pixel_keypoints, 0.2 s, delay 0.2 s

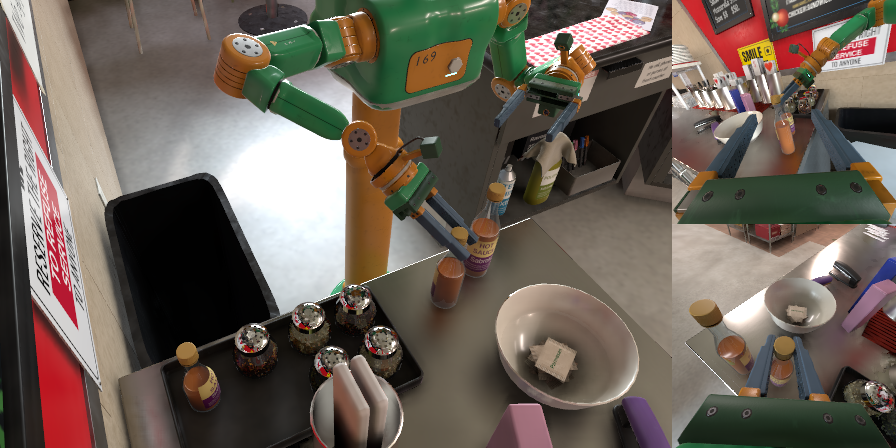R 197 32 804, 71 69 13, -51 64 -58, 25. L 323 -166 901, -61 63 -49, -78 -36 50, 80. Camera 760, -1 -68 -73

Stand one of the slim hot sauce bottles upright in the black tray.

R573445495629520487624533505 L715301500
